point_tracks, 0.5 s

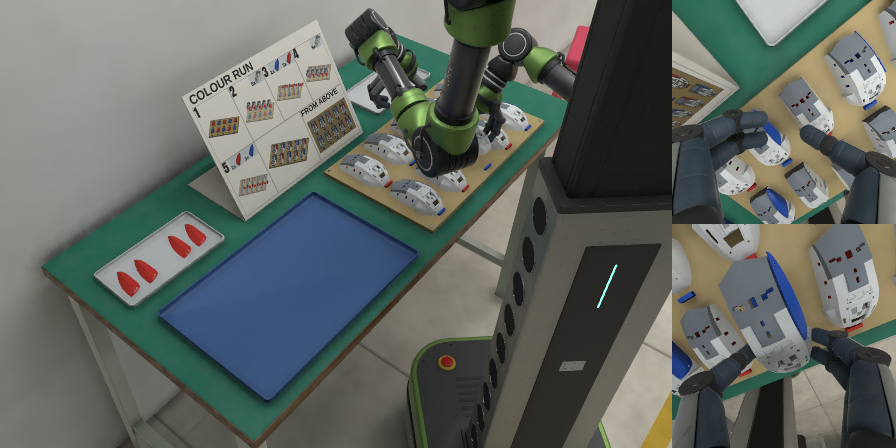R 328 -200 1589, -1 68 73, 86 -36 35, 55, tips 0 -37 145, 12 36 146, -12 36 147. L 146 -292 1646, 4 59 81, 99 -13 5, 31, tips 0 24 129, 12 -24 131, -12 -23 130. Base. Camera 1050, 0 -71 -70
0: (483.2, 96.0, 1.502)
1: (461.9, 143.0, 1.576)
2: (487.3, 132.8, 1.602)
3: (0.000, -0.037, 0.145)
4: (0.012, 0.036, 0.146)
5: (-0.012, 0.036, 0.147)
10: (396.8, 64.2, 1.549)
11: (405.3, 101.4, 1.647)
12: (384.7, 103.9, 1.644)
13: (0.000, 0.024, 0.129)
14: (0.012, -0.024, 0.131)
15: (-0.012, -0.023, 0.130)
base: (0.000, 0.000, 0.000)

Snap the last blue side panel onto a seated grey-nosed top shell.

0: (483.1, 96.0, 1.502)
1: (464.4, 141.9, 1.579)
2: (484.7, 133.8, 1.600)
3: (0.000, -0.018, 0.141)
4: (0.012, 0.019, 0.143)
5: (-0.012, 0.022, 0.145)
10: (382.3, 70.1, 1.534)
11: (391.5, 110.4, 1.626)
12: (372.3, 116.2, 1.614)
